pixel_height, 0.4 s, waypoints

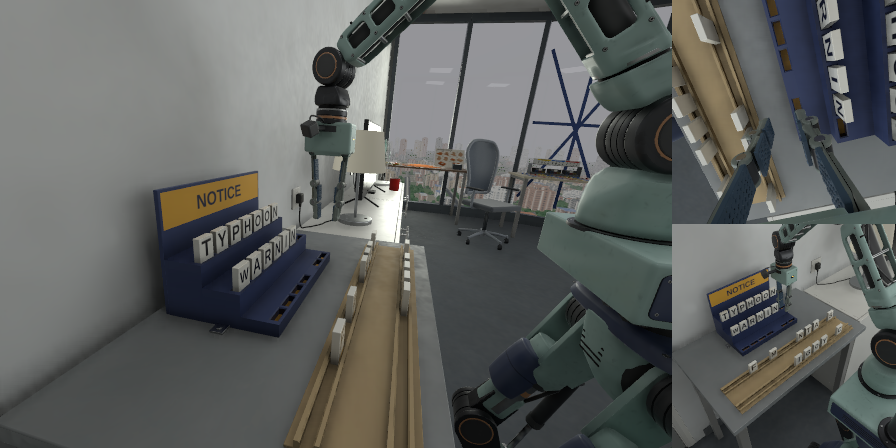R -11 154 643, 0 100 -1, -97 0 23, 30. Base. Camera 312, 2 28 96, 100 -6 0

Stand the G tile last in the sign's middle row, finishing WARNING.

R391242114500500499500 B500500500
